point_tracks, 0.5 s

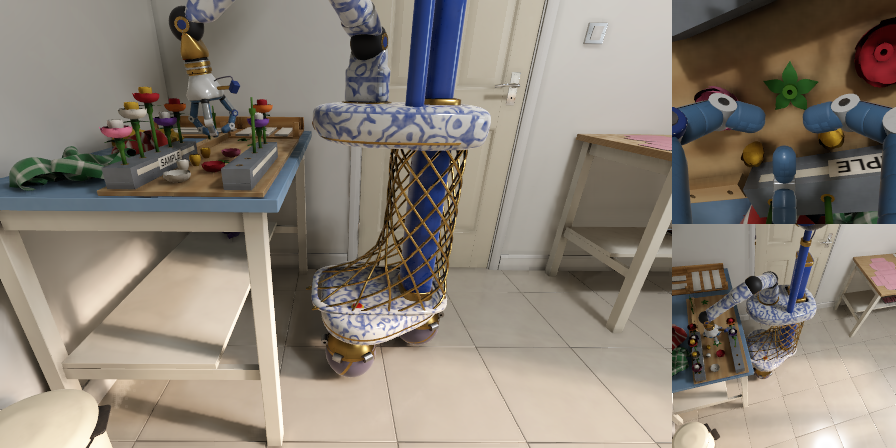R -317 -237 874, 10 86 49, -75 39 -54, 31, tips 0 -23 133, 20 12 132, -20 12 133. Base. Camera 1015, 1 -92 -39
0: (202.7, 85.6, 0.815)
1: (224.9, 131.6, 0.888)
2: (207.0, 136.3, 0.861)
3: (0.000, -0.023, 0.133)
4: (0.020, 0.012, 0.132)
5: (-0.020, 0.012, 0.133)
base: (0.000, 0.000, 0.000)

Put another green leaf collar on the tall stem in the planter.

0: (210.2, 97.0, 0.840)
1: (227.2, 143.7, 0.897)
2: (207.5, 145.3, 0.879)
5: (-0.020, 0.011, 0.133)
